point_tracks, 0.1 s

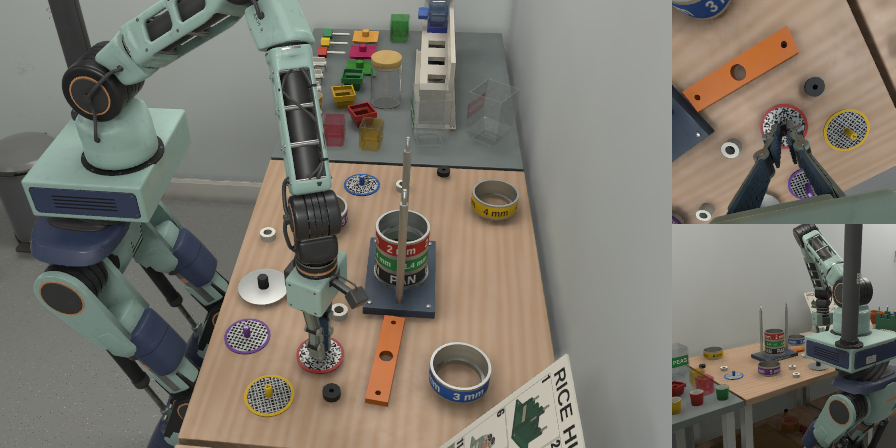R -27 203 1167, 1 77 64, -44 58 -69, 11. Base. Camera 934, -2 -77 -64
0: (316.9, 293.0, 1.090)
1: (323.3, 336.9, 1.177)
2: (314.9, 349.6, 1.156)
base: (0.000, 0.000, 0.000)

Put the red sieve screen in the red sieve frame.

0: (318.7, 268.2, 1.088)
1: (323.3, 316.1, 1.171)
2: (318.2, 324.2, 1.157)
